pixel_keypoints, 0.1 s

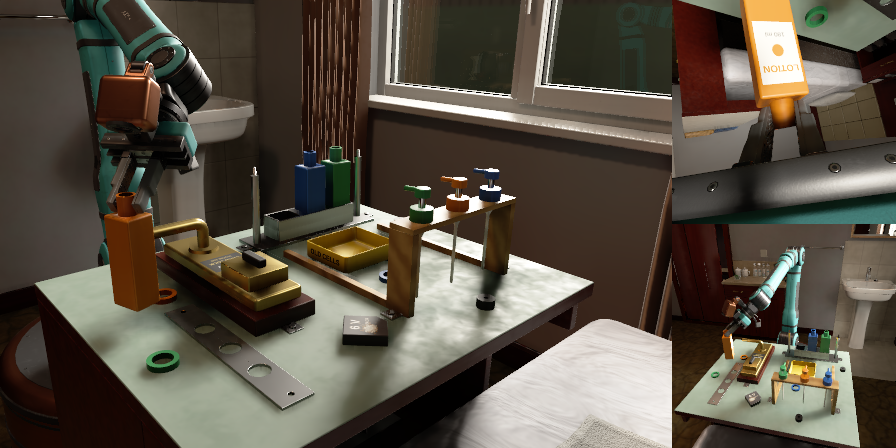R -263 -29 736, -12 82 -56, 99 6 -12, 23. Camera 386, 1 -95 -33

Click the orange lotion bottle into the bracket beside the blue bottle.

R328307531308403529322403537
